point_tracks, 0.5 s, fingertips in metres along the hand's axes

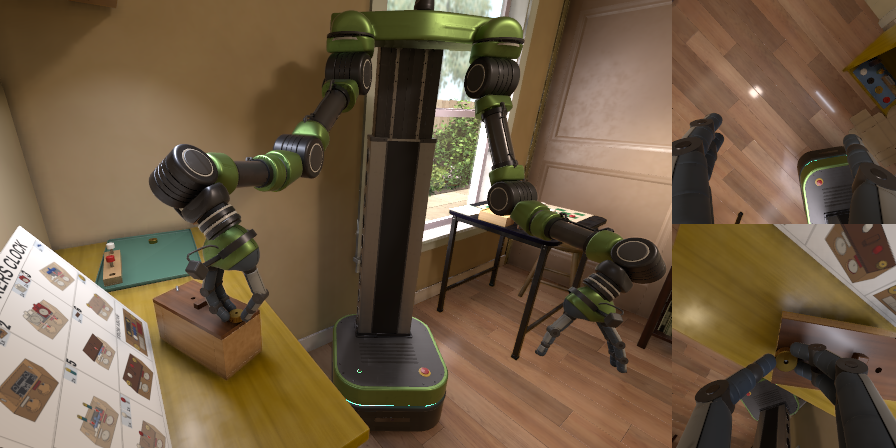R -168 147 538, -3 94 34, -96 -12 25, 16, tips 0 -17 145, 12 15 146, -12 18 147. L 532 289 694, -8 99 12, -97 -11 21, 126, tips 0 75 145, 12 -74 147, -12 -74 147. Base. Camera 1258, 3 -94 -34
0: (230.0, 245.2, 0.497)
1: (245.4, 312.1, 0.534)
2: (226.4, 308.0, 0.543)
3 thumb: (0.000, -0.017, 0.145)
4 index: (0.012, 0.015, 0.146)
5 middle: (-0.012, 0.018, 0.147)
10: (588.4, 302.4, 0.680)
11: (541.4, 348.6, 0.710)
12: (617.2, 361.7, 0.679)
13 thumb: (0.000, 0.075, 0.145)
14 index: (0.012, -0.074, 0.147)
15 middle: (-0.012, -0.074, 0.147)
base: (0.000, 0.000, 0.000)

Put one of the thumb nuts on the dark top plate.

0: (229.9, 245.1, 0.498)
1: (236.7, 313.4, 0.530)
2: (234.2, 306.4, 0.548)
3 thumb: (0.000, -0.008, 0.142)
4 index: (0.012, 0.008, 0.144)
5 middle: (-0.012, 0.010, 0.144)
10: (588.3, 302.3, 0.680)
11: (541.4, 348.5, 0.710)
12: (617.1, 361.7, 0.679)
